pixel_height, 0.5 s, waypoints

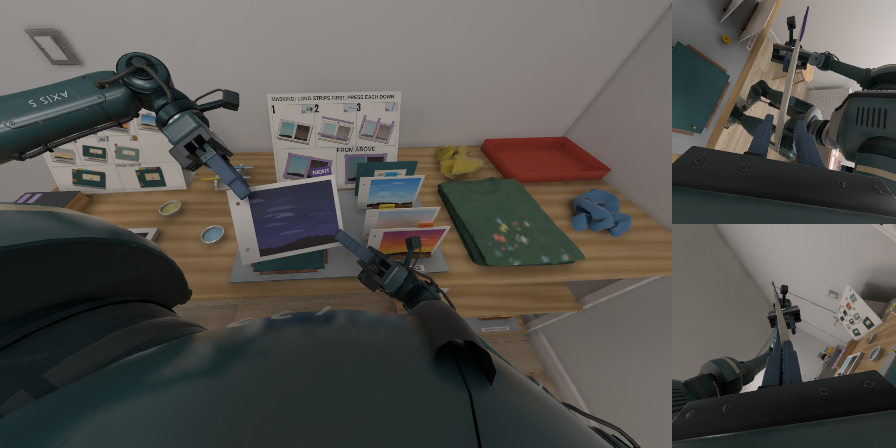R 10 332 248, -77 -53 35, -16 70 70, 1. L -154 254 285, 62 62 -47, 16 -70 -70, 30. Base. Head 22 50. Camera 536, 0 77 64, 100 0 0

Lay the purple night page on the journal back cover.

R337242171469510485499 L226174295522492510500 B500500500 E500500
